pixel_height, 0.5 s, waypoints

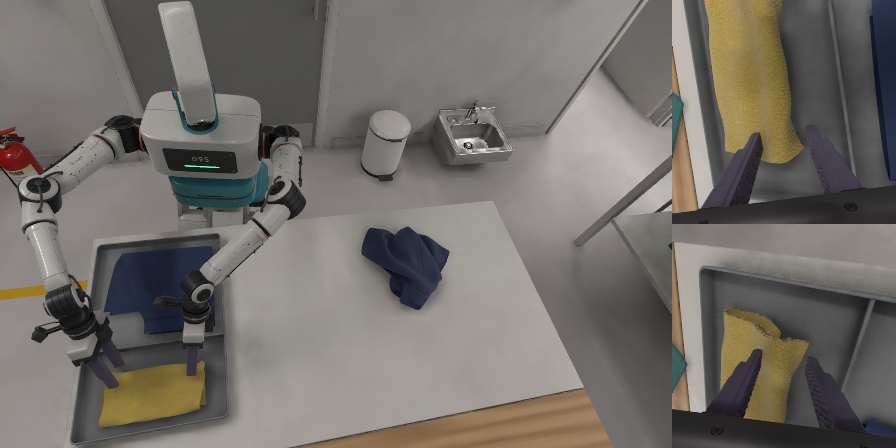R -449 1147 269, 24 90 -37, -17 41 90, 54. L -262 1148 305, -12 90 -43, -17 41 90, 54. Base. Camera 1194, 9 83 56, 99 -11 0

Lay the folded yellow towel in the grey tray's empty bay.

R108362094500500500500 L188350094500500500500
